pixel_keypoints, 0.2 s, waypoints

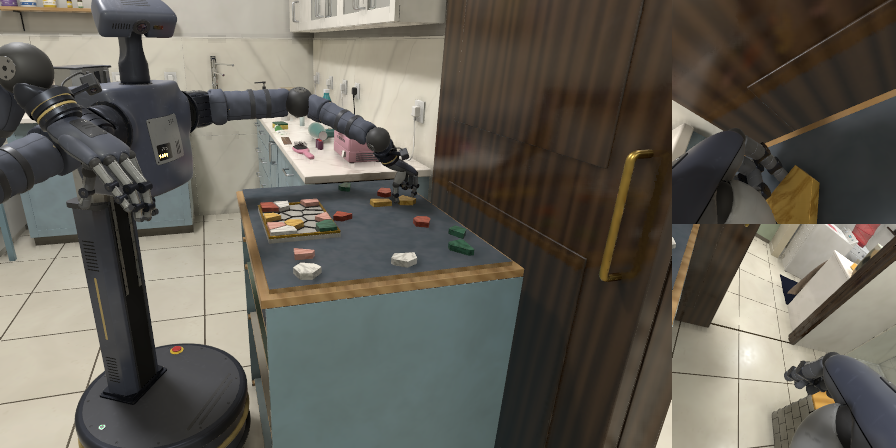R -334 -28 718, -1 93 36, 96 11 -25, 96, tips 15 -12 123, 21 106 124, 4 106 125, -13 107 122, -28 104 102. L 223 -87 1516, 1 93 37, -84 20 -50, 32, tips 15 -13 125, 15 -76 126, 7 -44 74, -10 -40 66, -22 -39 59. Base. Camera 1334, 1 -93 -36

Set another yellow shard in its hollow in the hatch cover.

R268353500 L570404500564460503572457497t501488499i501512498m500500497r500500497l501500497 B500500500
